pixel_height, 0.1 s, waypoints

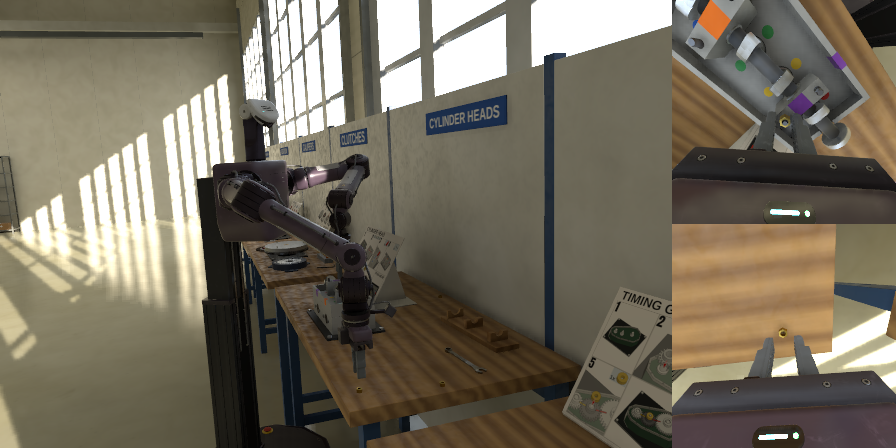R 26 521 1134, 1 100 0, 22 -1 -97, 25. L 1 428 1729, 0 100 0, -82 0 57, 20. Base. Camera 579, -1 13 99, 100 6 0

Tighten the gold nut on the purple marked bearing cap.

R358369058 L342275151500402499500 B500500500
